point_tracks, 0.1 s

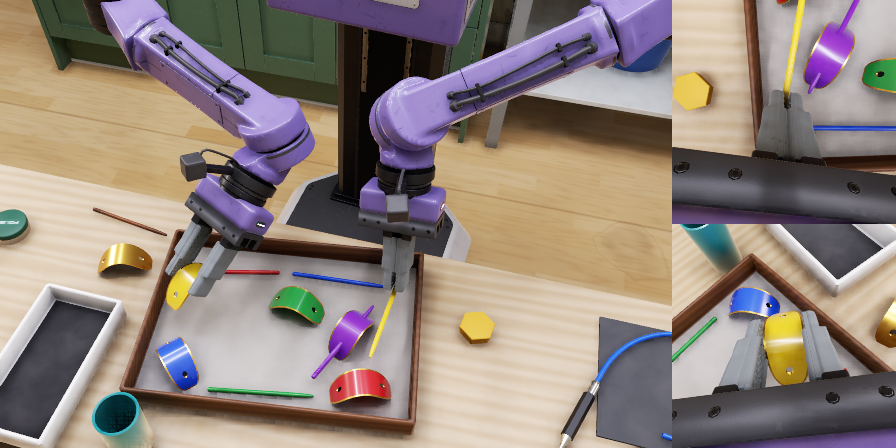R -183 66 846, -53 84 12, -73 -53 44, 34. L 76 68 857, -4 91 41, -93 -18 31, 4. Camera 768, 0 -64 -77
0: (238.6, 194.9, 0.832)
1: (202.8, 288.2, 0.834)
2: (175.2, 263.8, 0.858)
10: (402.8, 188.6, 0.808)
11: (386.3, 275.2, 0.861)
12: (404.6, 279.1, 0.853)

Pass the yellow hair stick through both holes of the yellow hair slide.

0: (231.5, 189.0, 0.838)
1: (206.2, 284.5, 0.837)
2: (178.5, 268.8, 0.852)
10: (404.9, 192.0, 0.800)
11: (383.2, 278.0, 0.853)
12: (397.6, 283.2, 0.845)
